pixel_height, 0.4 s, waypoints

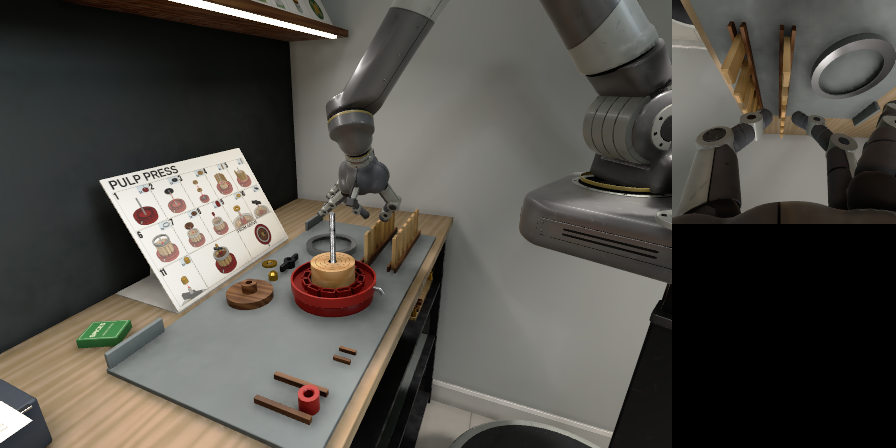R 86 296 863, 22 85 48, -91 0 42, 26, tips 0 -28 176, 30 125 157, 0 21 178, -30 125 157. Base. Camera 429, -1 35 94, 100 2 0

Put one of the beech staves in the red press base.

R372215125501500499490t500506498i500497503m500492497r500497503 B500500500
